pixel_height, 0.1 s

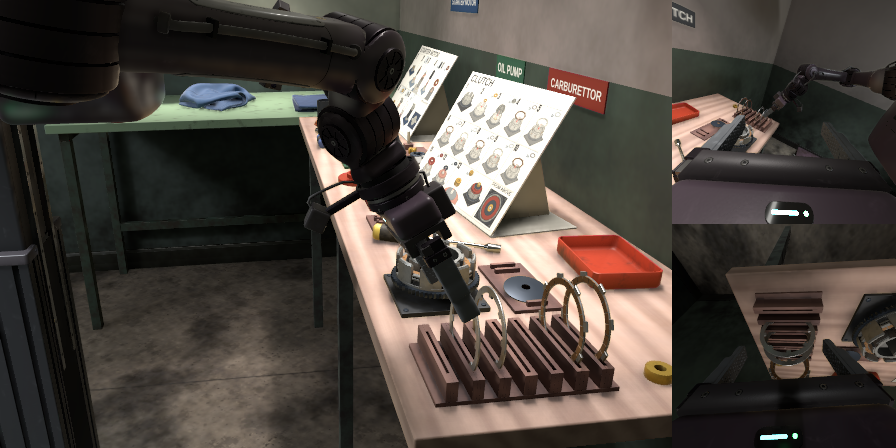R 122 308 599, 48 88 -5, -13 13 98, 110. L -70 117 991, 39 7 -92, -88 -25 -39, 110. Base. Camera 388, 0 36 93, 100 1 0

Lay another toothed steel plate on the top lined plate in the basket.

R447307055500500500500 L292071271500500500500 B500500500
